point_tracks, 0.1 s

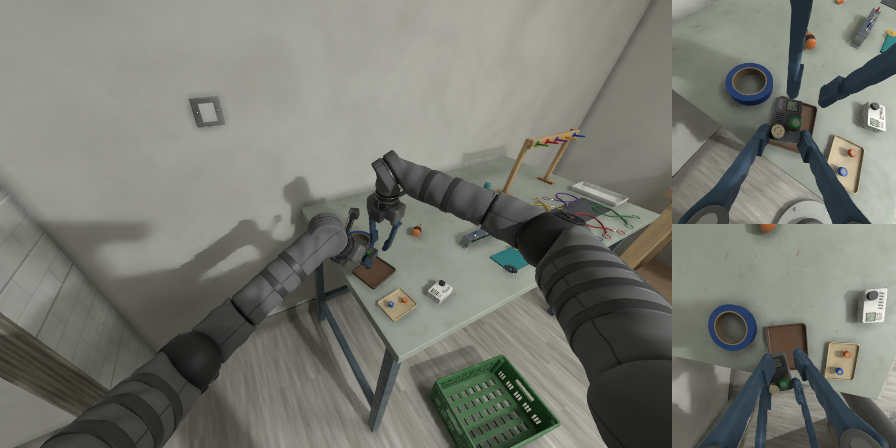R 138 54 772, 2 73 68, 72 46 -52, 30. L 76 108 766, 39 34 86, 78 37 -50, 43. Camera 641, 0 -80 -60
0: (383.7, 211.1, 0.690)
1: (373.1, 236.6, 0.785)
2: (386.1, 244.6, 0.759)
10: (346.1, 248.3, 0.663)
11: (368.5, 262.7, 0.750)
12: (351.3, 253.6, 0.782)

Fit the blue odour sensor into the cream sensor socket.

0: (402.3, 223.5, 0.654)
1: (386.3, 246.7, 0.752)
2: (397.1, 257.4, 0.726)
10: (346.2, 248.3, 0.663)
11: (367.2, 261.9, 0.752)
12: (352.6, 254.2, 0.779)
